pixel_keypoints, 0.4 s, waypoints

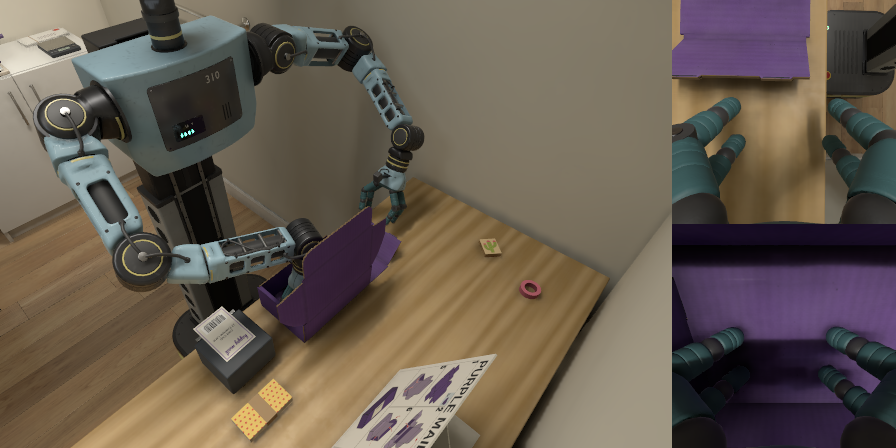R -64 188 1029, 1 71 70, 68 -52 52, 62, tips 19 -38 120, 19 40 120, -19 38 120, -19 -38 120. L 118 -34 1192, -31 87 39, -74 -48 48, 71, tips 18 44 131, 19 -44 131, -19 -44 131, -19 44 131. Base. Camera 865, 0 -71 -70

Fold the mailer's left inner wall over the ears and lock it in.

R470571509459635506485601510t500500501i500504501m500503502r500501501 L547443497521489503547512503t500500500i500500499m500500500r500500499 B500500500
